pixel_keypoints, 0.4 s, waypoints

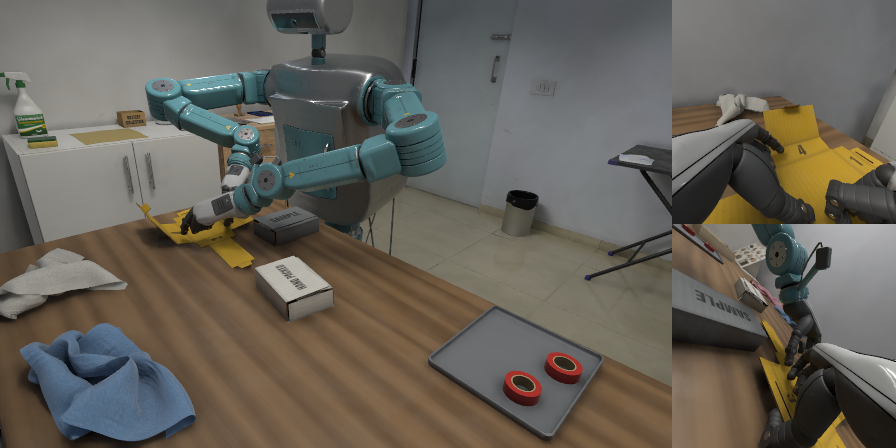R -251 -10 994, -7 99 14, -15 13 -98, 30, tips 16 16 107, 16 78 108, 6 44 75. L -290 6 901, -40 42 82, 84 -19 51, 54, tips 15 0 124, 15 -94 126, 6 -43 74. Base. Camera 408, 3 -91 -40

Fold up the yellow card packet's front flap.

R400420500401491496395494504t500500500i500500499m500500501 L381477509389508509353519503t500500500i500500500m500500500 B500500500
